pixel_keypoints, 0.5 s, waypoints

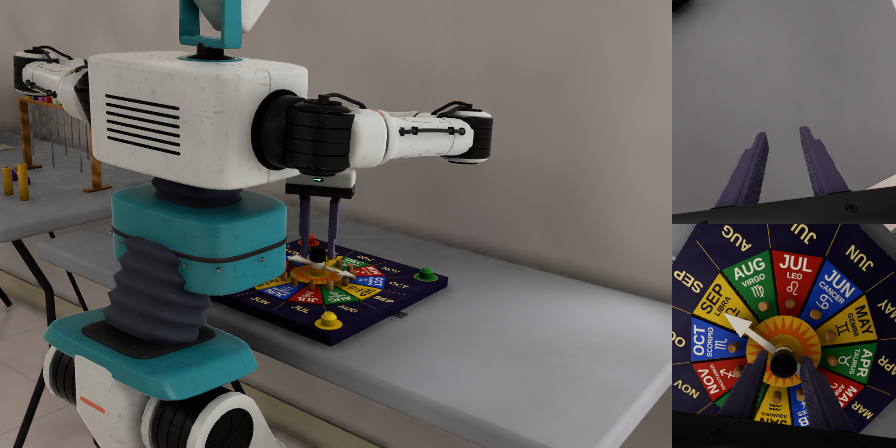R -36 54 1526, -4 95 29, -99 -9 13, 41. L -356 -74 1784, -4 96 29, -88 10 -47, 40. Base. Camera 573, 4 -96 -29

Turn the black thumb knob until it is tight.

R483451500486538504476539496 L346375501334453500359449500 B500500500
